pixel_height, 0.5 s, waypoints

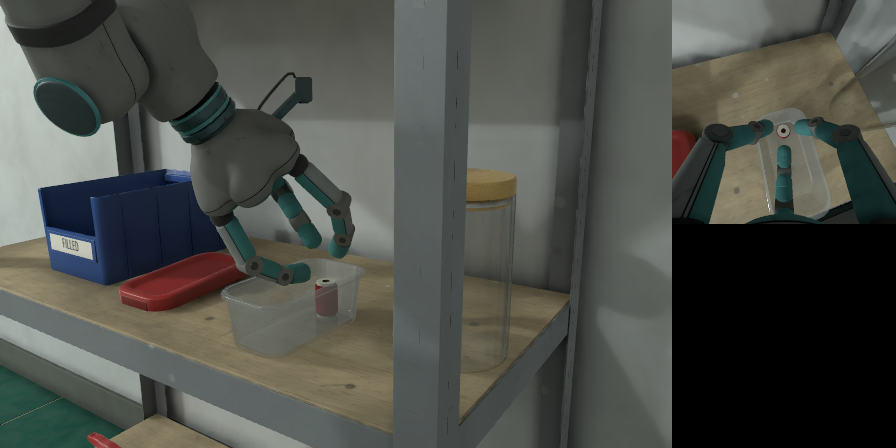R -28 178 634, 50 79 36, 20 29 -93, 35, tips 0 -27 179, 24 13 179, -24 14 179. Camera 265, 0 23 97, 100 2 0

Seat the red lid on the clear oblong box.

R299211127504505504514t500492500i507504500m493504500
